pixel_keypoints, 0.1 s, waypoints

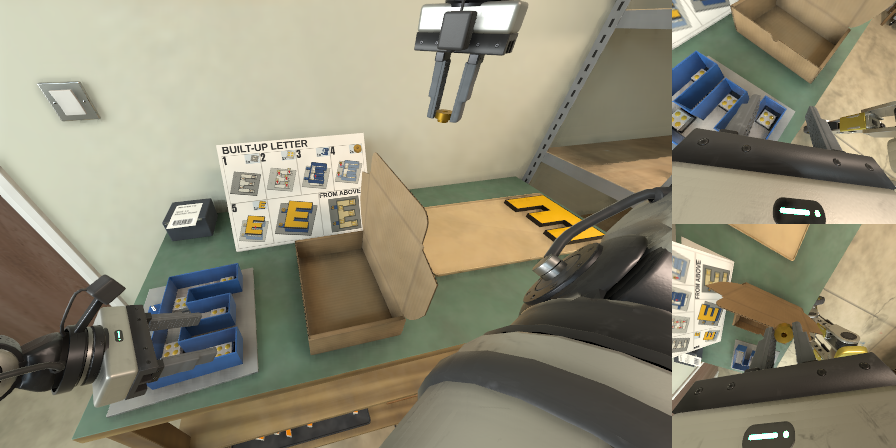R 164 -170 374, 0 78 63, 77 40 -50, 24. L -217 179 395, 59 19 78, 64 49 -60, 64. Base. Head -39 39. Camera 527, 0 -78 -63

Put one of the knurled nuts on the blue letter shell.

R634171499600328484613332516 L263691501372698499356638500 B500500529
